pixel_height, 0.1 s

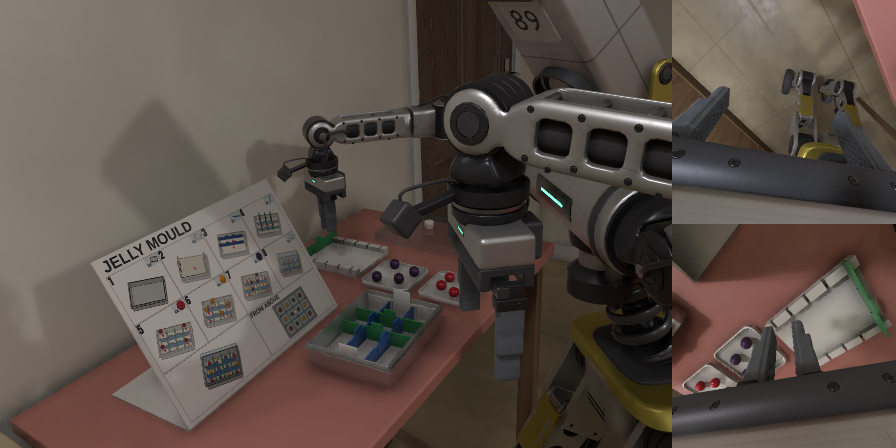R -61 519 1261, 1 100 -1, -46 2 89, 18. L 117 331 508, 0 100 0, -7 0 100, 110. Base. Camera 647, -3 38 92, 100 8 0

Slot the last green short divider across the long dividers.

R320216124501475500500 L485329315500500500500 B500500500
